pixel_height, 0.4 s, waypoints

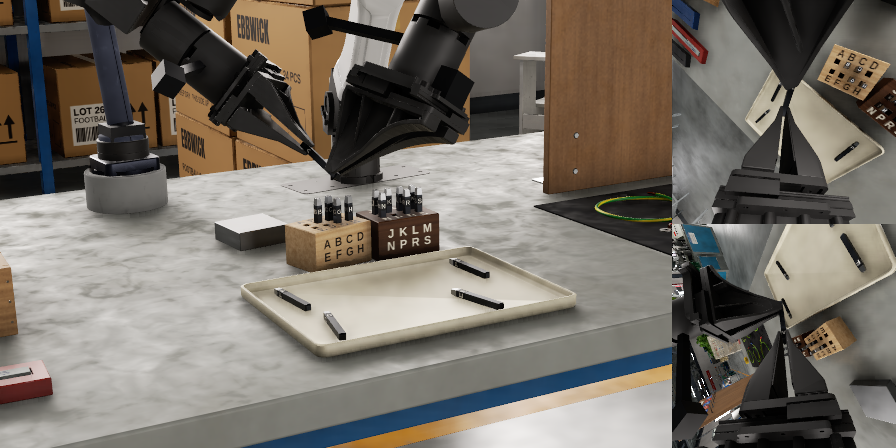R -39 198 1037, 76 60 -25, -63 78 -5, 6. L -5 211 1007, -46 86 -23, 58 48 66, 5. Camera 330, -1 26 97, 100 3 0

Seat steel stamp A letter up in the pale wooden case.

R299142132500500500494 L337161119500500500519
